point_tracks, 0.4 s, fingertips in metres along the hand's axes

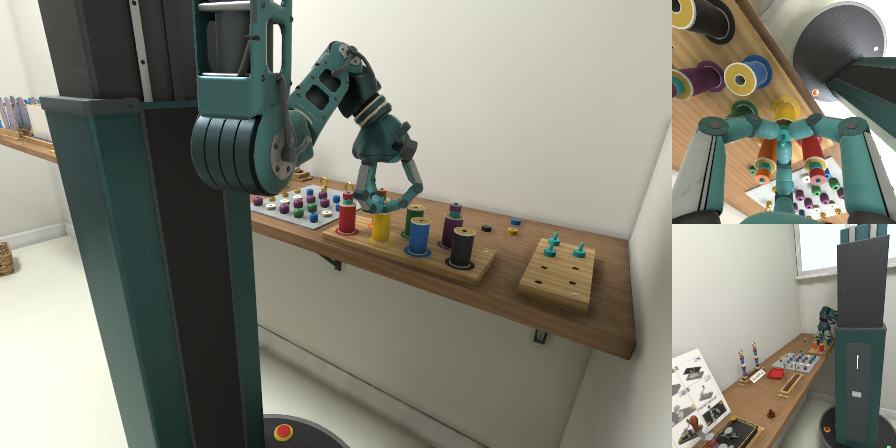R 81 -23 641, 4 93 36, -98 -4 21, 13, tips 0 -15 136, 13 7 136, -12 7 136. Base. Camera 278, 3 -93 -36
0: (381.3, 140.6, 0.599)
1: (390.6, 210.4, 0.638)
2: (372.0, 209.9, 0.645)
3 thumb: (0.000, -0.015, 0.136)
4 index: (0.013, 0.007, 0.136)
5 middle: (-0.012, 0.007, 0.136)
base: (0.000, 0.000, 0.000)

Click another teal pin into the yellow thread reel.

0: (381.3, 141.9, 0.599)
1: (391.0, 211.6, 0.638)
2: (371.5, 211.0, 0.646)
3 thumb: (0.000, -0.016, 0.136)
4 index: (0.014, 0.008, 0.136)
5 middle: (-0.013, 0.008, 0.136)
